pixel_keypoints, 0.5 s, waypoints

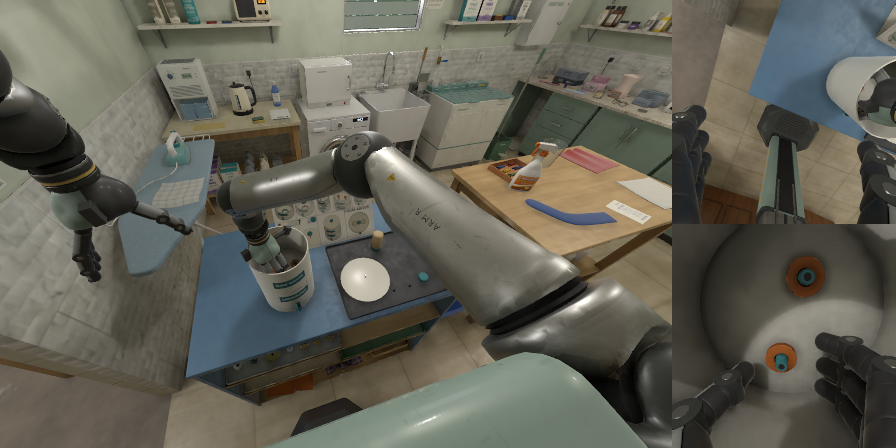R -205 139 706, 1 69 72, 73 49 -48, 54, tips 0 -35 145, 23 35 147, 0 36 147, -23 35 147. L -367 41 421, -1 69 72, 81 -42 41, 126, tips 0 76 145, 23 -74 147, 0 -74 147, -23 -74 147. Base. Head -16 46. Camera 1624, 0 -69 -72

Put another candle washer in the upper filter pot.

R420494399423526418439550406t500496499i500502501m500501500r500502500 L256457501 B500500500
